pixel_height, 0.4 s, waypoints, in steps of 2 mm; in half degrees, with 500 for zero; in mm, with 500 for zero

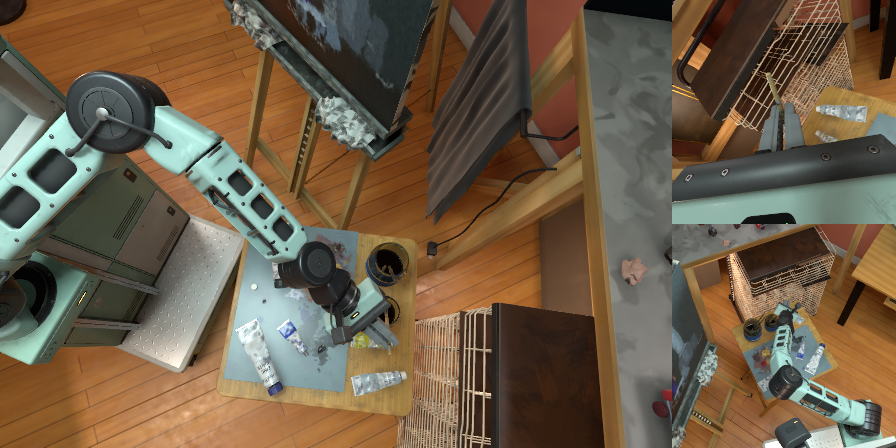R 126 696 0, 68 51 -52, -73 37 -58, 5. Camera 1617, 4 95 31, 100 -4 0

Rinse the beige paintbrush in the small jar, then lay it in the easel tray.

R375318495502496503495
